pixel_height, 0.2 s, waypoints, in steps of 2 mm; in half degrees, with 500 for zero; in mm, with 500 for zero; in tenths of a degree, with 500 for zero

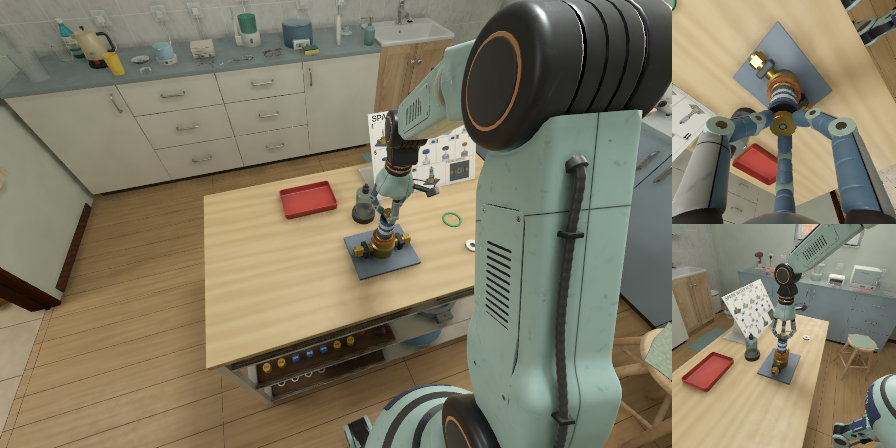R 141 562 500, 0 100 0, -84 1 -55, 22, tips 0 -21 145, 17 9 145, -14 9 144. Base. Camera 1553, 0 77 63, 100 0 0

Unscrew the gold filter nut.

R388211496499444500486t500521489i477481482m519485487 B500500500
